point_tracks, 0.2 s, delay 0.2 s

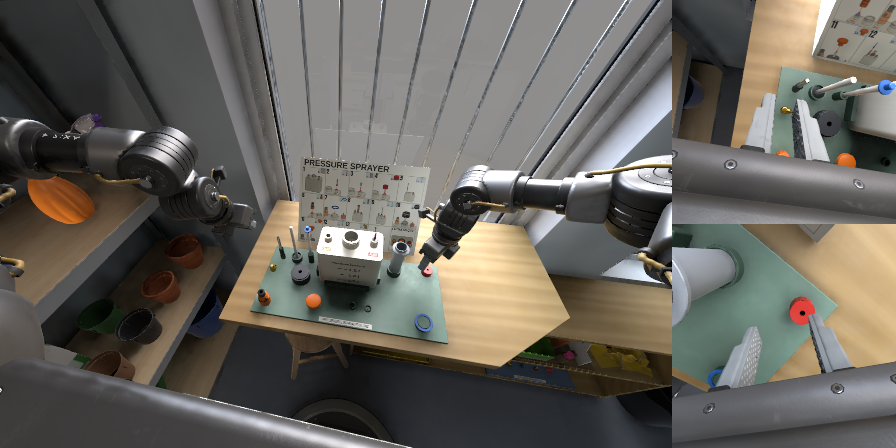R 276 112 708, -5 65 76, 76 -48 45, 48. L -234 -1 618, 9 21 97, 98 14 -12, 19. Base. Camera 687, 0 -68 -73
0: (442.9, 236.2, 0.616)
1: (420.4, 266.6, 0.692)
2: (433.5, 254.3, 0.723)
10: (219.8, 210.8, 0.501)
11: (252.7, 223.8, 0.616)
12: (239.0, 221.8, 0.621)
base: (0.000, 0.000, 0.000)

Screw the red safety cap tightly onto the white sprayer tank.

0: (443.6, 237.0, 0.643)
1: (424.7, 268.4, 0.714)
2: (436.0, 255.5, 0.747)
10: (219.5, 210.9, 0.501)
11: (252.5, 223.9, 0.615)
12: (238.7, 221.9, 0.620)
